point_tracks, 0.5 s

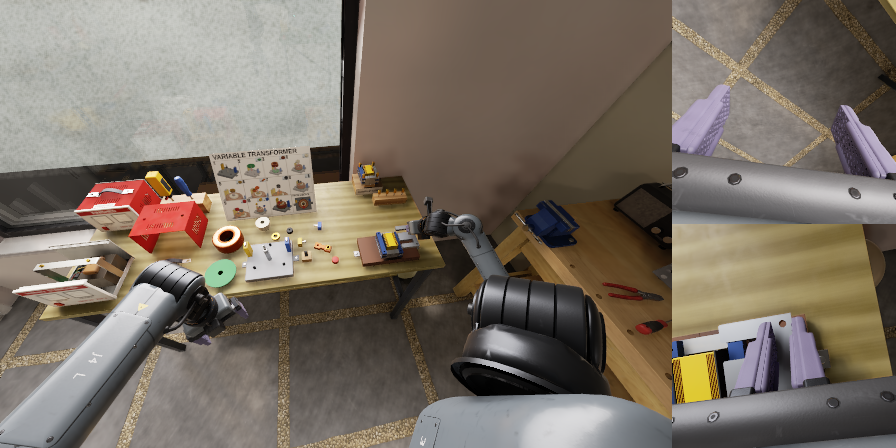R 304 16 901, -7 7 99, 99 -10 8, 16. L -296 272 600, 0 61 80, 78 -50 38, 94. Base. Head -58 52. Camera 1671, 0 -62 -79
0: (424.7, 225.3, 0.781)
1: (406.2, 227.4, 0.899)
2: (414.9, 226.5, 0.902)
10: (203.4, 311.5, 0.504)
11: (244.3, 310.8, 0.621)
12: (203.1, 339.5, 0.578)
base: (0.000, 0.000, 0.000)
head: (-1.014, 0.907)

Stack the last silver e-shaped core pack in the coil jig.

0: (423.2, 229.0, 0.791)
1: (406.9, 230.4, 0.909)
2: (411.7, 229.9, 0.911)
10: (203.4, 311.3, 0.505)
11: (244.2, 310.6, 0.622)
12: (203.1, 339.2, 0.578)
